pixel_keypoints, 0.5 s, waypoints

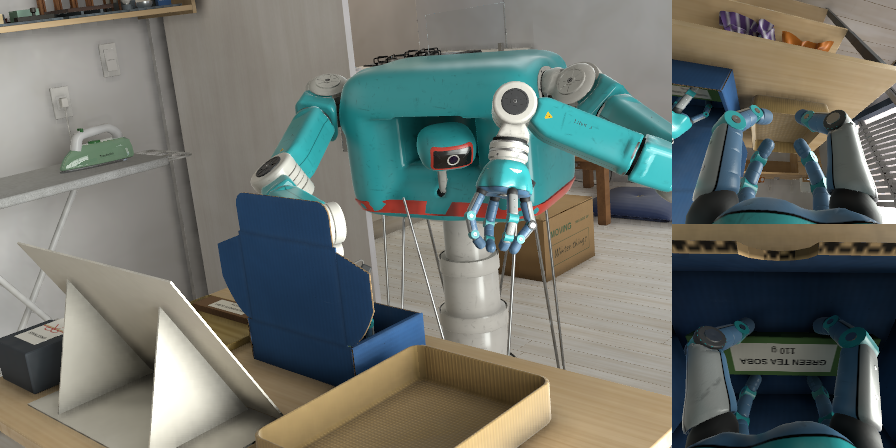R 1 207 1436, 12 96 27, 1 27 -96, 85, tips 0 -49 123, 49 0 123, 0 49 123, -49 0 123. L 246 30 1321, -14 99 -10, 97 15 17, 38, tips 0 25 123, 26 0 123, 0 -26 123, -26 0 123. Base. Camera 584, -12 -96 -26

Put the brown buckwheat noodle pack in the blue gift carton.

R488538492497624491498658494t500499500i500500500m500499500r500500500 L668413500678532500639524499t500500500i500500500m500500500r500500500 B501500501
